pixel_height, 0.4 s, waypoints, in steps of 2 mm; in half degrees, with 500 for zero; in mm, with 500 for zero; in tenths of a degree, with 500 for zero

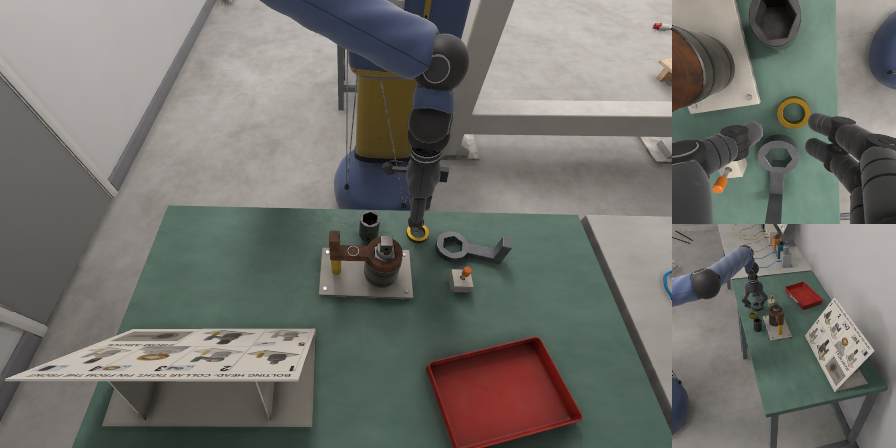R 183 674 481, 9 99 -6, 27 4 96, 47, tips 0 -35 175, 15 35 177, -15 35 177. Base. Camera 1634, -2 83 56, 100 2 0

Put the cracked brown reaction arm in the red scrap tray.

R392204519500572464507t500495502i500503501m500503501 B500500501
